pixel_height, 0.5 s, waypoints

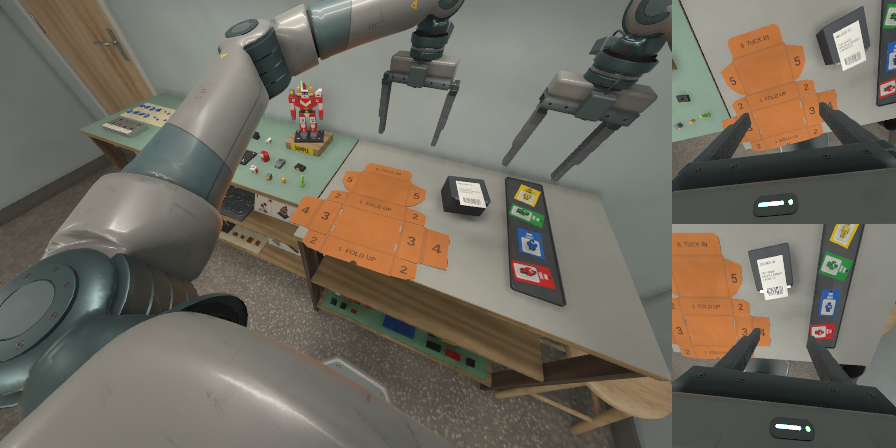R 430 306 407, -3 100 1, 87 3 -48, 87. L 185 307 546, 2 100 -1, 88 -3 -48, 128. Base. Head 29 51. Camera 584, 0 78 63, 100 0 0

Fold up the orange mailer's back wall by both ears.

R532165279500500500500 L407133277500500500500 B472582580
